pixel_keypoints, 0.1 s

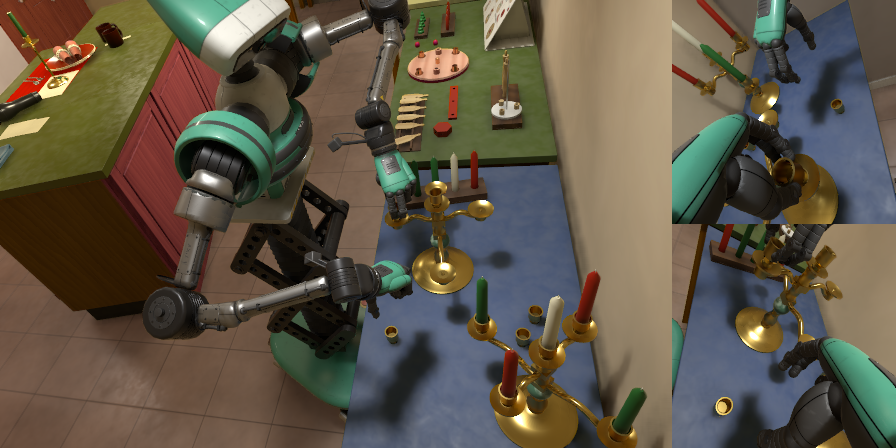R 110 156 982, 21 68 70, 64 -64 43, 70, tips 15 4 125, 24 89 126, 6 89 125, -10 40 66, -21 39 59. L 137 -37 1101, 21 66 72, -27 -67 69, 23, tips 15 -28 124, 24 -65 125, 7 -66 125, -10 -40 60, -21 -40 54. Base. Camera 1022, -22 -68 -70

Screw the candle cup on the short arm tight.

R542556499538632499563587499t500500500i500500500m500500500r500500500l499500499 L550419500556468495557481505t501488497i499506499m500506498r500499498l500499498 B500500500
